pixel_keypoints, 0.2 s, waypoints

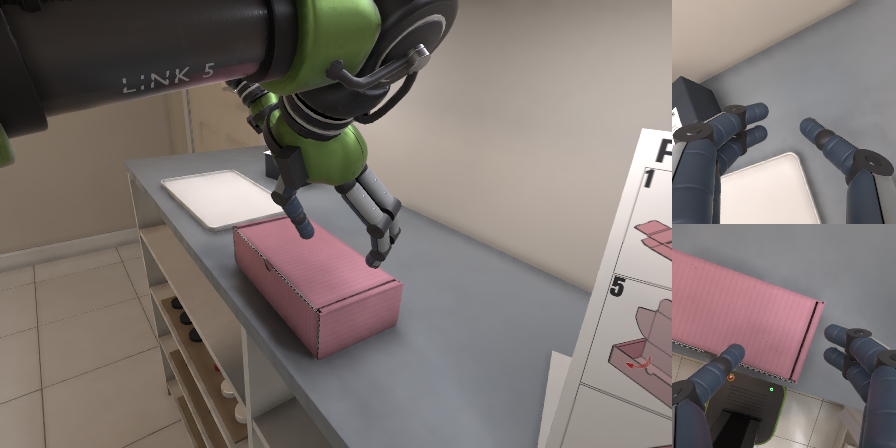R 4 14 413, 19 72 67, 86 22 -47, 72, tips 0 -45 146, 12 44 147, -12 44 147. L -48 -125 721, 48 50 72, 22 73 -65, 28, tips 0 23 146, 12 -22 146, -12 -22 146. Base. Camera 313, 5 -91 -42

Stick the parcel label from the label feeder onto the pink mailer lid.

R500363520486497515554541479t500500500i500500500m500500500 L420330538463401545461370538t500500500i500500500m500500500 B500500500
